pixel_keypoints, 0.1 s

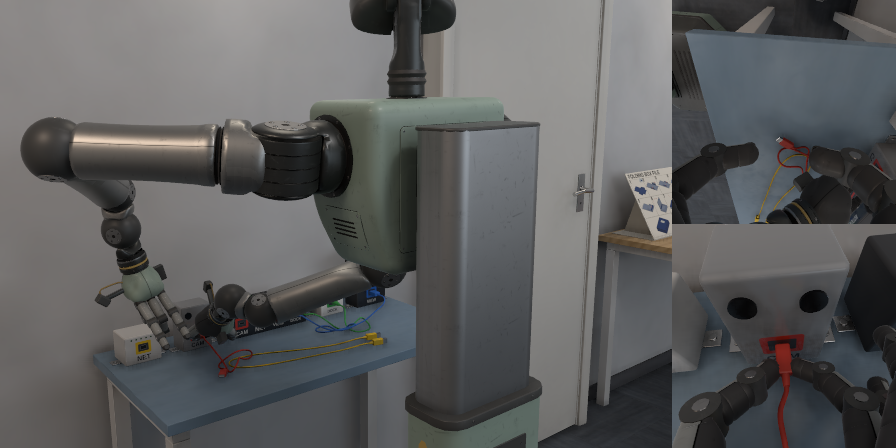R -331 275 1688, -43 45 78, 83 -14 54, 5, tips 0 -12 144, 23 77 145, 0 11 146, -23 78 145. L -374 223 1435, 22 91 34, -59 -16 79, 36, tips 0 28 129, 23 -102 129, 0 -26 130, -23 -103 129. Base. Camera 1423, -1 -98 -20

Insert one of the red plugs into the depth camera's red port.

R379639503362664504369661502t500535477i500500500m500450454r500501500 L304582500316650502329663498t500501500i500500500m500500500r500499500 B500500500
